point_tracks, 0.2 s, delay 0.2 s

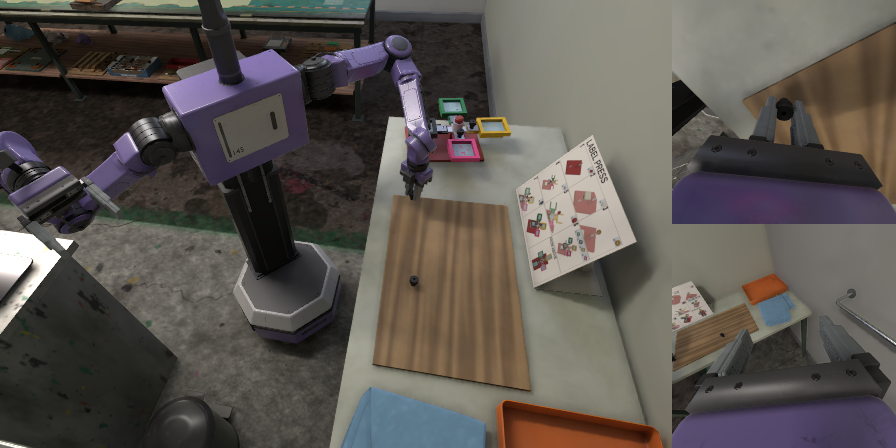R -430 10 657, 78 62 -9, -57 63 -52, 94. L 261 -104 1278, 5 64 77, 67 55 -50, 24. Base. Camera 986, -5 -63 -77
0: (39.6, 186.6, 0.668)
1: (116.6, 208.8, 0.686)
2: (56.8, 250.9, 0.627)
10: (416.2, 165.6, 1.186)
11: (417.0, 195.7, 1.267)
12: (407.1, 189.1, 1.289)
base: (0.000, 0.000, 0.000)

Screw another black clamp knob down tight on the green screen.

0: (39.4, 186.3, 0.668)
1: (116.4, 208.4, 0.687)
2: (56.5, 250.5, 0.627)
10: (425.1, 135.1, 1.143)
11: (422.7, 166.2, 1.231)
12: (417.5, 163.7, 1.240)
